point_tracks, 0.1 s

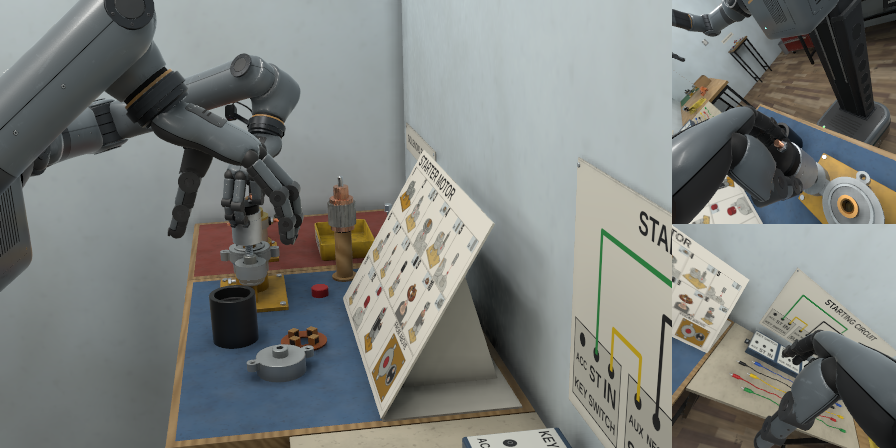R -106 1 914, 5 95 31, 100 -2 -7, 96, tips 17 -13 122, 29 106 124, 6 107 125, -18 107 121. L -153 -18 1520, 3 94 33, 36 -32 88, 42, tips 17 -17 123, 26 -77 125, 6 -75 124, -14 -43 56. Base. Camera 1461, -5 -95 -31
0: (222.9, 108.7, 0.877)
1: (177.4, 225.1, 0.918)
2: (288.4, 222.4, 0.909)
3: (0.017, -0.013, 0.122)
4: (0.029, 0.106, 0.124)
5: (0.006, 0.107, 0.125)
6: (-0.018, 0.107, 0.121)
10: (241.1, 144.5, 1.481)
11: (253.7, 207.0, 1.547)
12: (237.5, 218.1, 1.492)
13: (0.017, -0.017, 0.123)
14: (0.026, -0.077, 0.125)
15: (0.006, -0.075, 0.124)
16: (-0.014, -0.043, 0.056)
base: (0.000, 0.000, 0.000)

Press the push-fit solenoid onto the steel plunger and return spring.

0: (222.2, 108.6, 0.877)
1: (176.9, 225.1, 0.918)
2: (287.9, 222.3, 0.909)
10: (241.3, 148.3, 1.483)
11: (252.0, 211.8, 1.543)
12: (239.7, 220.4, 1.501)
13: (0.025, -0.068, 0.100)
14: (0.024, -0.048, 0.116)
15: (0.006, -0.049, 0.114)
16: (-0.013, -0.043, 0.056)
